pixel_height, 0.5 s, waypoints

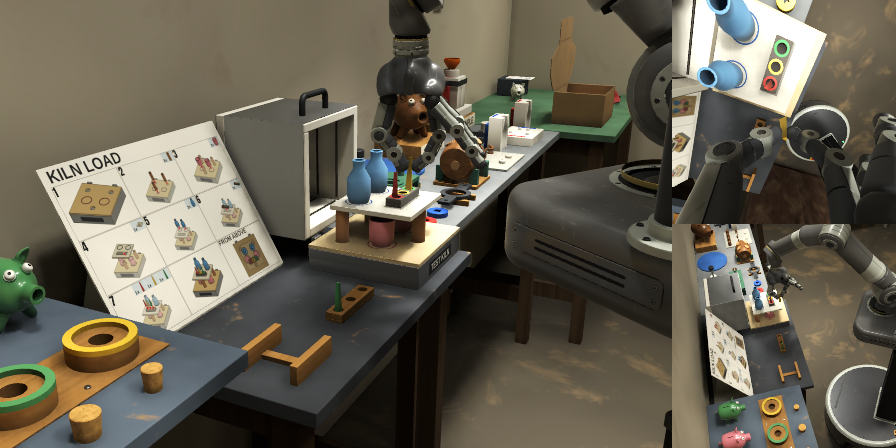R 126 310 1242, 2 100 0, 99 -2 -16, 3, tips 0 -15 176, 30 116 164, 0 12 178, -30 117 164. Base. Camera 534, 0 32 95, 100 0 0

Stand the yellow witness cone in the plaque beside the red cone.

R403143232500480499497t500503499i500500500m500496498r500501500 B500500500
